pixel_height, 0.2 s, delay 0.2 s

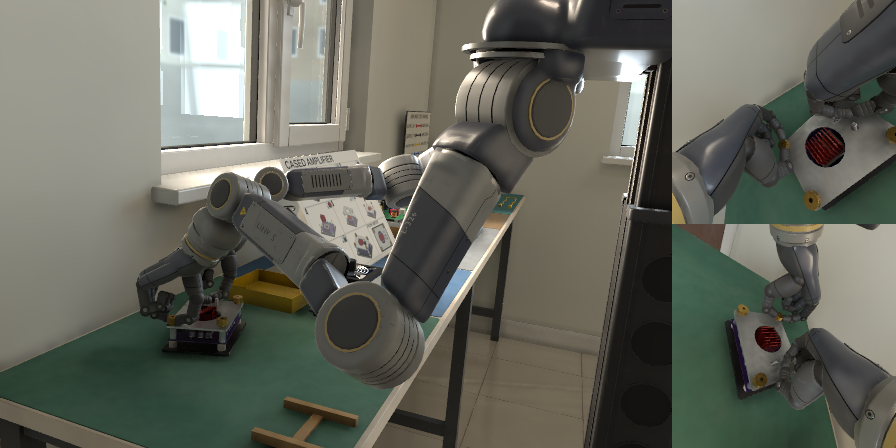R -201 348 913, -7 99 -8, -69 -10 -71, 0, tips 17 40 104, 20 51 106, 7 45 63, -10 43 56, -22 42 51. L -234 344 809, 0 100 0, 97 0 -23, 3, tips 16 -33 107, 20 -59 108, 7 -44 70, -10 -41 62, -21 -41 57. Base. Camera 386, 1 21 98, 100 -5 0

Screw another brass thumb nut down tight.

R209313024501500499500t501506499i501494498m500500500r500500501l500500501 L170326041500500500497t498489496i502510496m500500499r500500499l500500500 B500500500
